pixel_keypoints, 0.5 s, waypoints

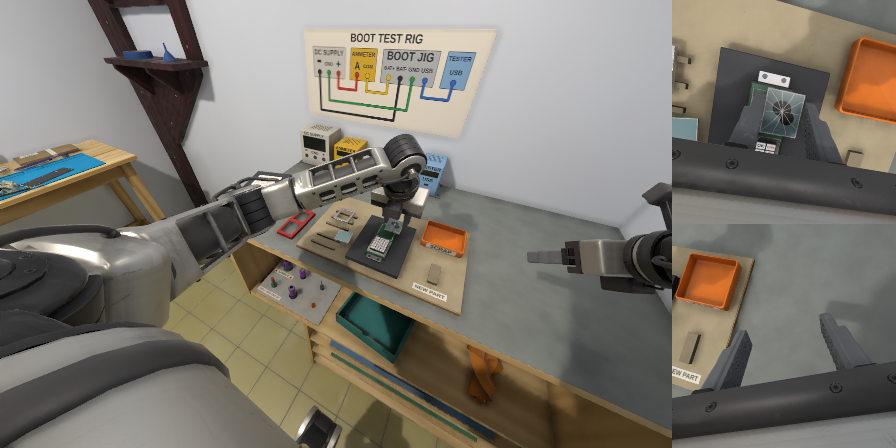R 402 62 405, 4 14 99, 100 4 -4, 70. L 151 -8 562, 16 50 85, 88 31 -35, 37. Base. Camera 436, 0 -75 -66

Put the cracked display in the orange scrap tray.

R807551500 L614454486612503492591494486 B500500500
